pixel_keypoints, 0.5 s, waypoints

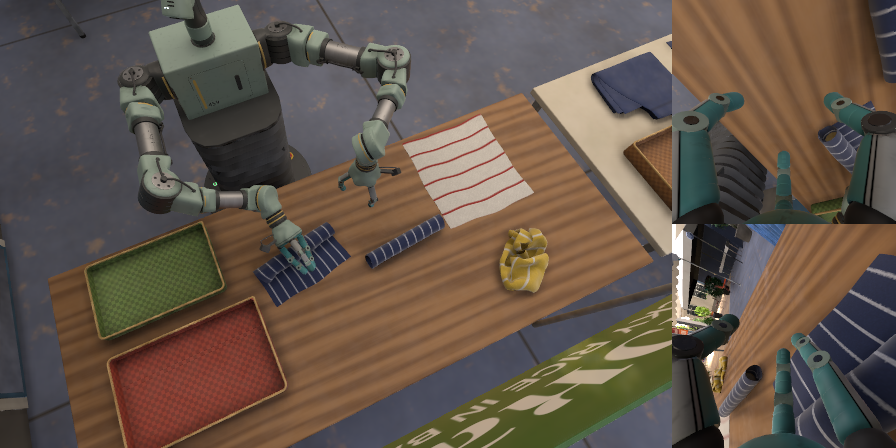R -89 124 1165, 53 84 12, -25 2 97, 49, tips 0 -63 146, 12 12 155, -15 8 155. L 82 -111 1213, -1 37 93, 45 83 -33, 100, tips 0 58 147, 50 -29 146, -50 -29 147. Base. Camera 1203, 1 -37 -93

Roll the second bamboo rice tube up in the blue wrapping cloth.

R440492501464543497460542504t500500500i500499500m499500500 L528417500535471499515421501t500500500i500500500m500500500 B500500500
